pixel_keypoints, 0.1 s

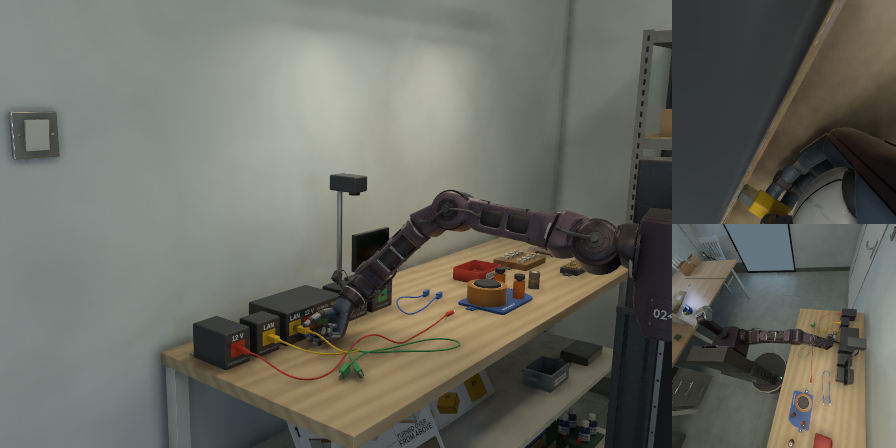R -66 243 1517, -83 15 -54, 4 98 20, 8, tips 12 27 104, 19 48 105, 4 48 105, -9 35 47, -18 35 43. Base. Camera 574, 1 -98 -20

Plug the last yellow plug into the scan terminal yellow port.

R511639502468651503469663502t500515495i499493497m501495497r500500500l501499501 B500500500
